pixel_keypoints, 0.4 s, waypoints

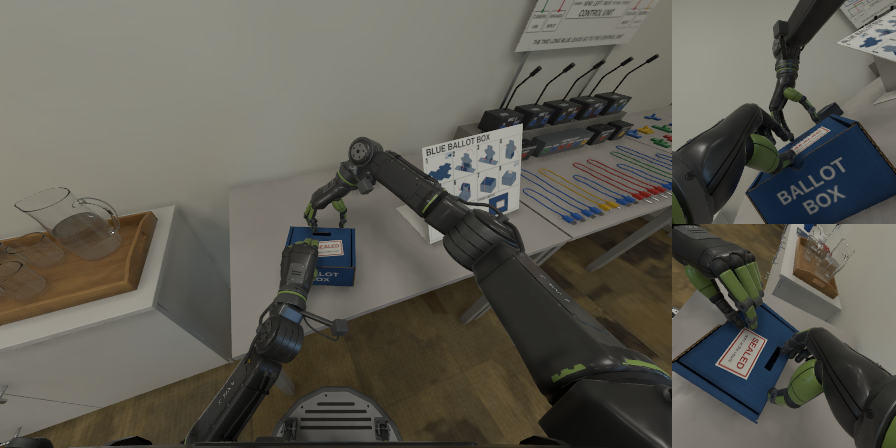R -22 3 634, 6 76 65, -100 9 -2, 59, tips 15 10 124, 21 84 125, 3 85 125, -12 84 122, -27 86 109. L -53 71 566, 10 -14 99, -10 98 15, 6, tips 16 -32 124, 15 -64 125, 6 -44 74, -10 -40 66, -22 -39 60. Base. Head 0 46. Camera 570, 0 -70 -72

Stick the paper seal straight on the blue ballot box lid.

R486452517507502511477507514t500500500i500500500m500510503r500500500l500500500 L467559518477547515479528513t499505501i499500500m500500499r500500500l501500500 B500500500 E499500
